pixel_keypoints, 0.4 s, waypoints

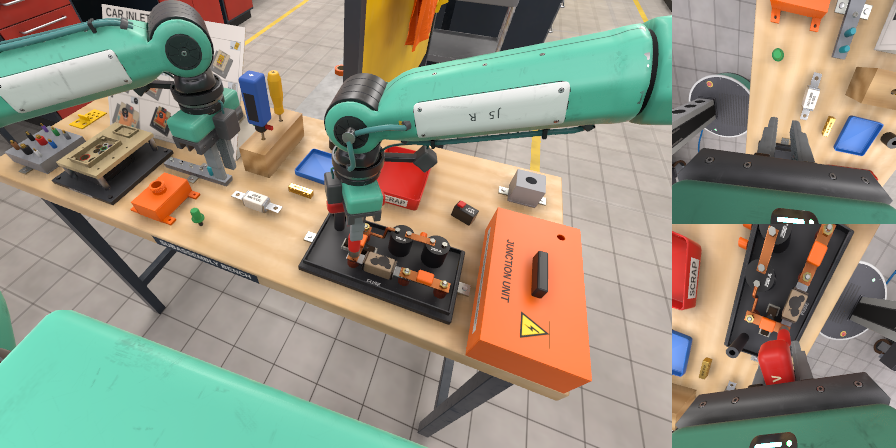R 31 5 544, 1 64 77, 17 75 -64, 21. L -195 -99 571, 0 64 77, 38 -71 59, 18. Base. Camera 546, 0 -64 -77

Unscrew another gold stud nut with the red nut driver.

R521422496512501479523507517 L367320499 B500500500
